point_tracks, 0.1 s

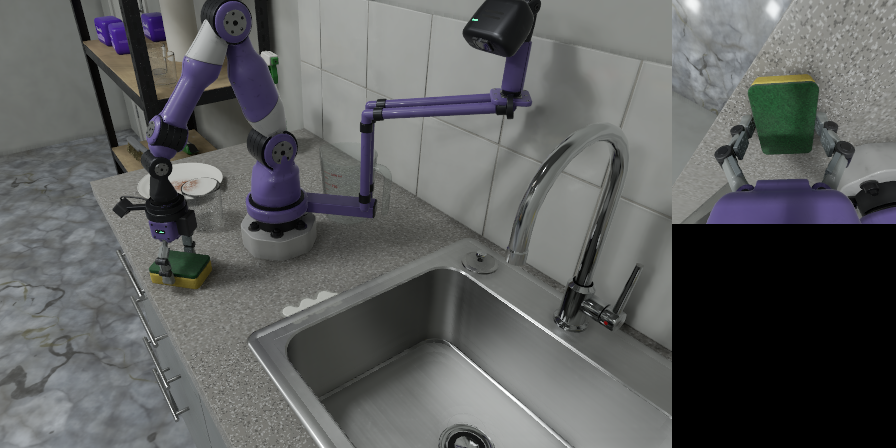R -286 79 919, 1 84 54, 22 -53 82, 71. Camera 1491, -1 -84 -54
0: (166.3, 210.1, 0.854)
1: (166.7, 281.6, 0.882)
2: (190.5, 251.9, 0.956)

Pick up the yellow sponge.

0: (166.3, 210.0, 0.854)
1: (171.0, 276.1, 0.894)
2: (186.7, 256.6, 0.943)
